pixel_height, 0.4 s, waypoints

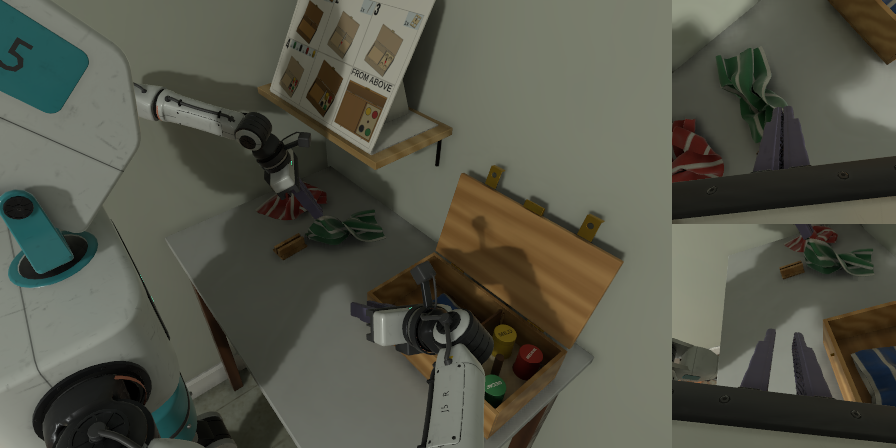R 16 643 523, -47 57 68, 88 32 34, 23. L -83 666 843, 42 90 8, 10 5 -99, 1. Base. Camera 818, -4 64 77, 100 5 0

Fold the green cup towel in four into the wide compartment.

R355309171515494499500 L309206198502525502499 B500500500
